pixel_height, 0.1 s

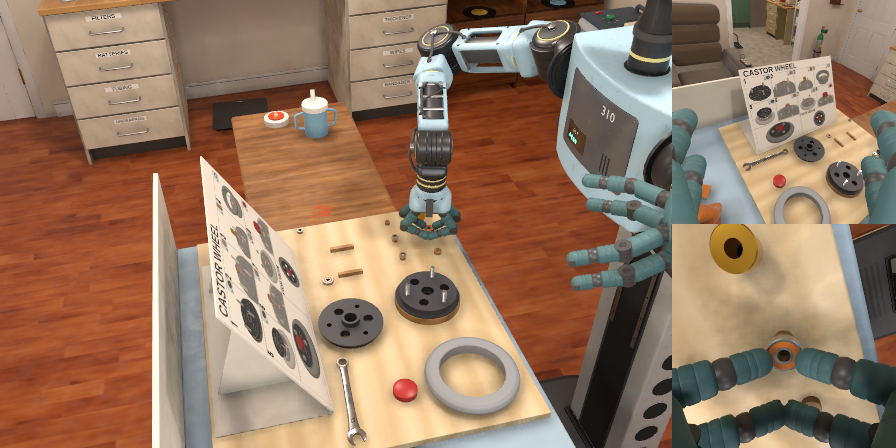R 155 915 1113, 0 100 0, 99 0 -16, 11, tips 19 -14 109, 19 14 109, -19 6 107, -19 -6 107. L 267 496 606, -88 28 38, 37 -11 92, 112, tips 19 66 131, 19 -66 131, -19 -66 131, -19 66 131. Base. Camera 942, -3 62 79, 100 4 0

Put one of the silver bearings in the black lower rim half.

R428231040500500500489t500504498i500495497m500496497r500504498 L588229445500500500500 B500500500
